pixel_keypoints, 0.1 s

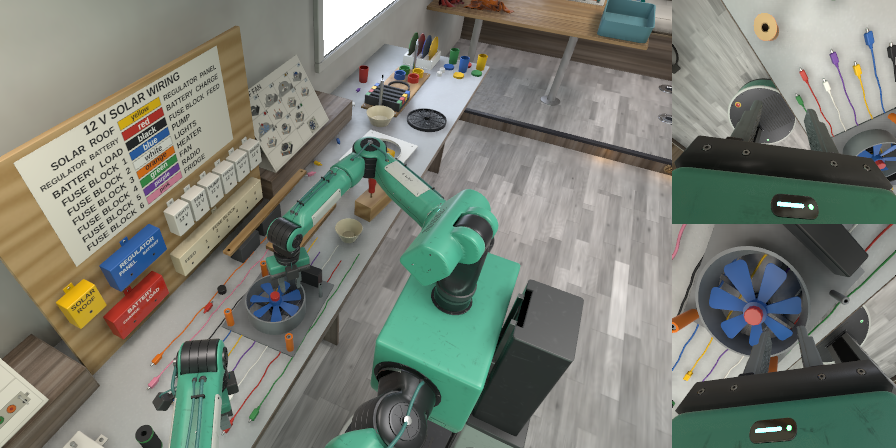R -131 176 1292, -1 71 70, 92 -26 28, 34. L -241 393 954, -1 72 70, -37 -65 66, 56. Base. Camera 1160, 1 -71 -70

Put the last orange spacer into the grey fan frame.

R452520536446564536463559531 L376735500382751500390800500 B500500500
